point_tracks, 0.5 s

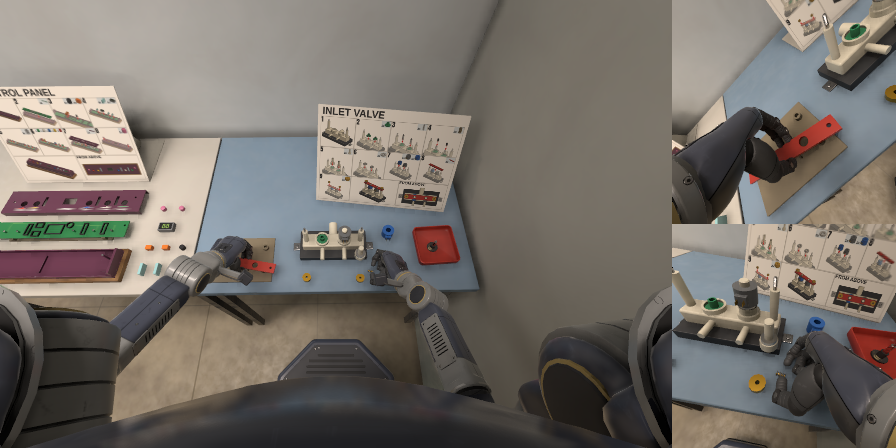R 104 137 844, -48 35 80, 15 -87 47, 9, tips 17 30 107, 18 64 108, 6 43 74, -10 40 66, -22 39 59. L -261 107 818, 0 47 88, -19 86 -46, 22, tips 15 -26 124, 24 -63 125, 6 -63 125, -10 -43 56, -22 -42 51. Base. Head 0 62. Camera 818, 0 -47 -88
0: (397.3, 259.4, 0.748)
1: (370.0, 274.3, 0.838)
2: (370.9, 265.0, 0.851)
3: (0.017, 0.030, 0.107)
4: (0.018, 0.064, 0.108)
5: (0.006, 0.043, 0.074)
6: (-0.010, 0.040, 0.066)
7: (-0.022, 0.039, 0.059)
10: (229.1, 243.4, 0.712)
11: (240.4, 267.7, 0.808)
12: (245.5, 253.9, 0.828)
13: (0.015, -0.026, 0.124)
14: (0.024, -0.063, 0.125)
15: (0.006, -0.063, 0.125)
16: (-0.010, -0.043, 0.056)
17: (-0.022, -0.042, 0.051)
base: (0.000, 0.000, 0.000)
head: (0.000, 1.081)

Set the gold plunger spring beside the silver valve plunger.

0: (395.2, 262.2, 0.760)
1: (368.5, 276.0, 0.850)
2: (369.5, 267.0, 0.863)
5: (0.006, 0.044, 0.074)
6: (-0.010, 0.040, 0.067)
7: (-0.021, 0.039, 0.059)
10: (229.1, 243.2, 0.712)
11: (241.3, 265.2, 0.811)
12: (244.6, 256.2, 0.824)
13: (0.017, -0.050, 0.116)
14: (0.022, -0.052, 0.121)
15: (0.005, -0.050, 0.119)
head: (-0.003, 1.080)
